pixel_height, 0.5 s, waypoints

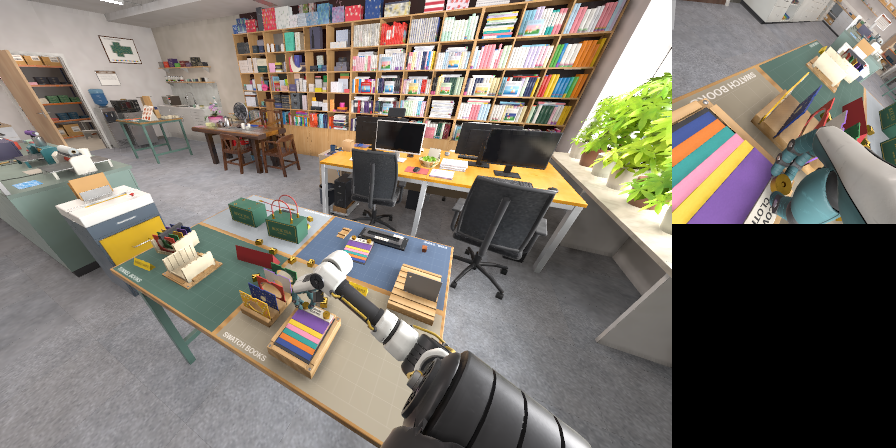R -100 636 490, 0 100 -1, -95 0 31, 16, tips 14 33 124, 26 62 125, 6 66 124, -10 40 58, -21 40 53. Base. Head -46 32. Camera 712, 0 54 84, 100 0 0

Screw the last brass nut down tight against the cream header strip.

R305303077501621500485t503509498i497495498m500496499r500501499l500501499 B500500500 E501500
